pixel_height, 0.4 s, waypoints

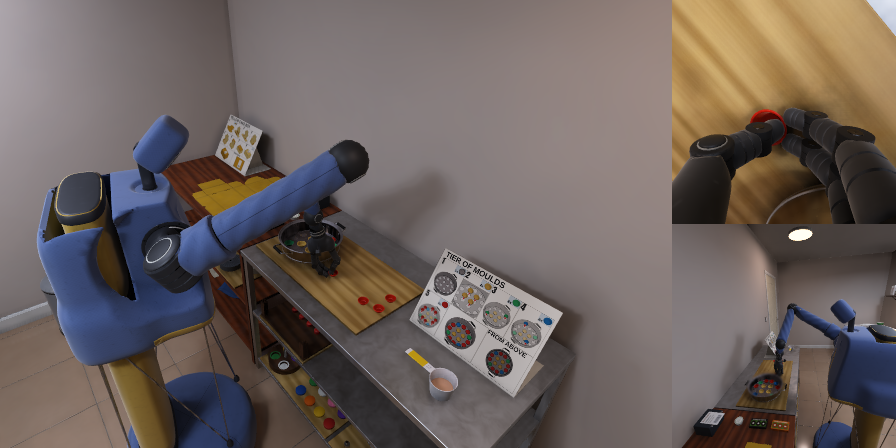R -6 1058 1353, 23 97 -4, -96 24 14, 0, tips 0 -11 177, 15 8 179, -15 8 178. Base. Camera 1093, 1 52 85, 100 -2 0

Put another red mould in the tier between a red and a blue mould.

R328257098t500505497i500496498m500496498 B500500500
